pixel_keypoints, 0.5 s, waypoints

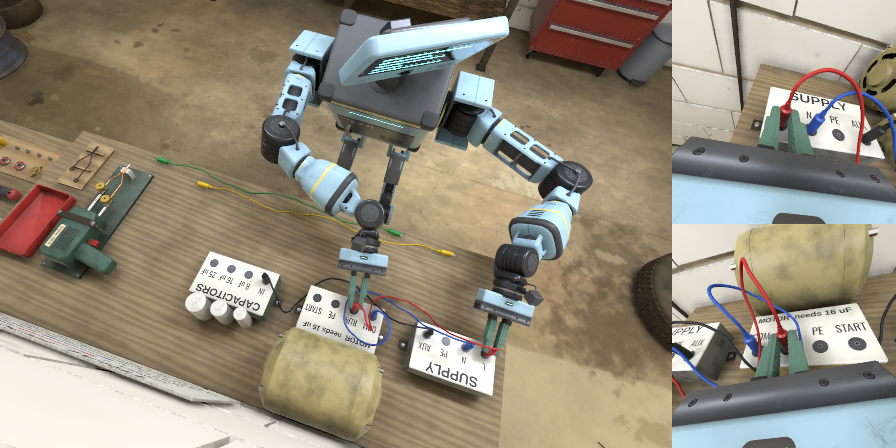R 46 184 802, -17 98 -10, -98 -17 3, 12. L 348 279 774, -33 94 -10, -94 -32 10, 12. Base. Camera 1777, 7 -47 -88

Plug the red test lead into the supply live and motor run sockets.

R526546514521622520514620519 L665612515645685521654689523 B500500500
